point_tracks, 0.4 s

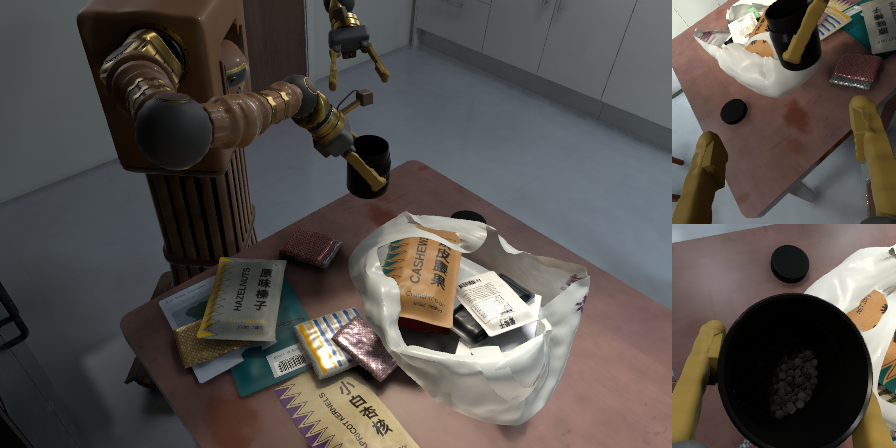R 70 -112 1028, 65 51 55, 11 66 -75, 90. L 49 -313 1150, 20 93 -30, -98 18 -9, 100. Camera 787, 0 -74 -67
0: (330.0, 127.2, 0.961)
1: (366.4, 149.5, 1.069)
2: (375.8, 182.4, 0.987)
10: (346.3, 32.6, 1.186)
11: (330.6, 82.9, 1.145)
12: (384.6, 74.1, 1.155)

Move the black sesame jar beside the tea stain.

0: (344.4, 141.9, 1.056)
1: (371.8, 159.3, 1.168)
2: (387.5, 186.2, 1.096)
10: (339.9, 84.6, 1.244)
11: (332.0, 129.2, 1.179)
12: (382.0, 118.0, 1.205)
